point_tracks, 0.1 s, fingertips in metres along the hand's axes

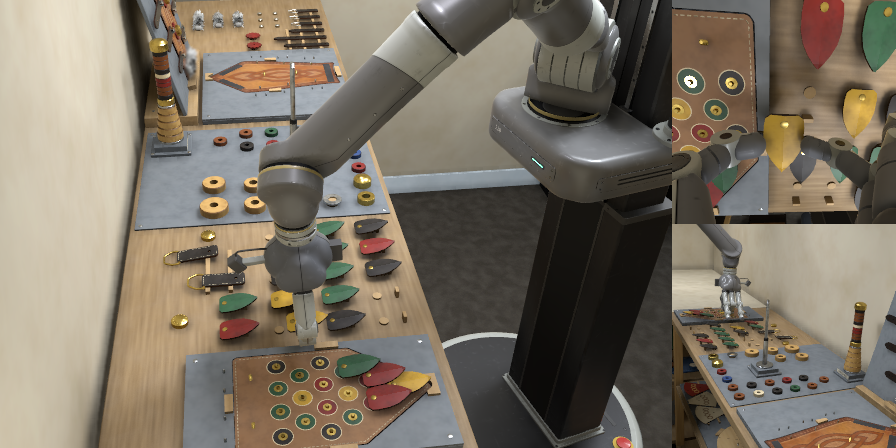R -50 150 1166, 4 77 63, -14 -62 77, 34, tips 0 -30 158, 30 114 166, 0 27 160, -30 114 166. Base. Camera 861, 2 -81 -59
0: (297.9, 261.5, 1.091)
1: (304.9, 330.3, 1.146)
2: (301.4, 305.7, 1.187)
3 thumb: (0.000, -0.030, 0.158)
4 index: (0.030, 0.114, 0.166)
5 middle: (0.000, 0.027, 0.160)
6 ring: (-0.030, 0.114, 0.166)
base: (0.000, 0.000, 0.000)

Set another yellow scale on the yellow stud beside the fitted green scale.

0: (320.1, 282.6, 1.051)
1: (326.2, 350.2, 1.111)
2: (322.0, 325.2, 1.148)
3 thumb: (0.000, -0.029, 0.158)
4 index: (0.030, 0.120, 0.161)
5 middle: (0.000, 0.025, 0.160)
6 ring: (-0.030, 0.120, 0.162)
base: (0.000, 0.000, -0.001)
